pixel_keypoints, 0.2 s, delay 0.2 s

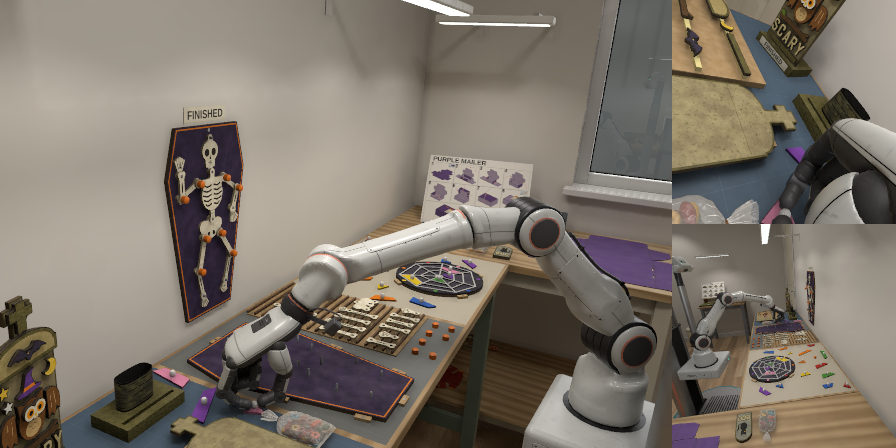R -154 345 1064, -5 96 28, -96 3 -27, 0, tips 24 51 154, 26 81 156, 9 62 97, -14 58 86, -31 57 78. Base. Camera 641, 5 -96 -28

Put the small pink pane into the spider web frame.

R419654490424741490413741491t500501500i500499500m500501498r500500500l501501499
